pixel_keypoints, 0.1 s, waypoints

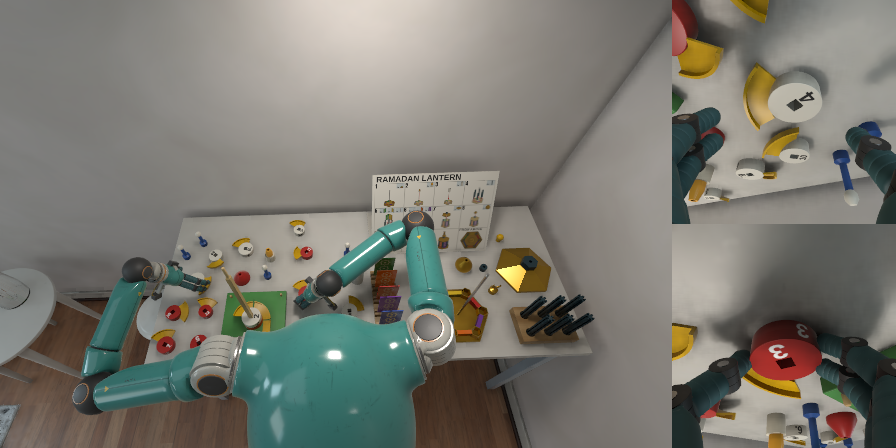R -94 233 1168, -32 30 90, -63 64 -44, 49, tips 0 -33 145, 12 33 146, -12 33 147. L -481 177 1159, 23 22 95, -86 -42 31, 101, tips 0 60 145, 12 -58 147, -12 -58 147. Base. Camera 1112, -1 -57 -82

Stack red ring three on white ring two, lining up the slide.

R481595500477593497465610502t500521494i500482496m500481496 L331573500342564502370591498t500500500i500500500m500500500 B499500500
